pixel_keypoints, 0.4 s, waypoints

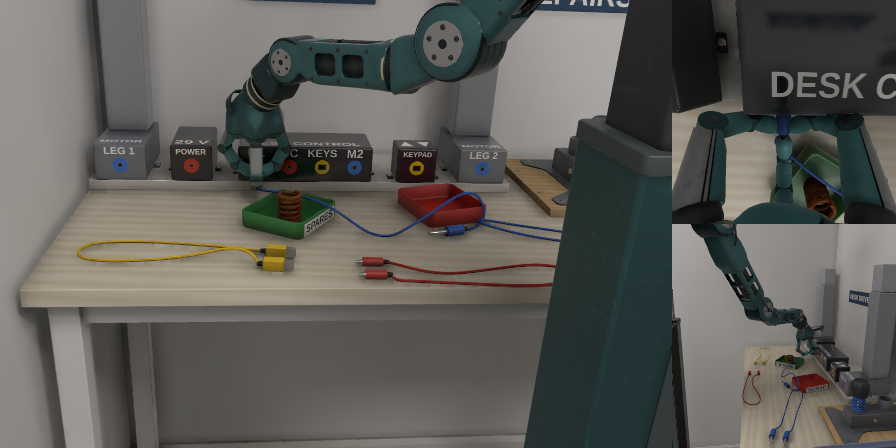R -133 -76 1167, -5 78 62, 91 29 -29, 11, tips 0 -15 135, 12 7 136, -11 6 130. Base. Camera 1189, 4 -92 -38

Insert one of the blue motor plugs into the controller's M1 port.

R418340507414431505424435508t500522483i473485473m521488483 B501500499
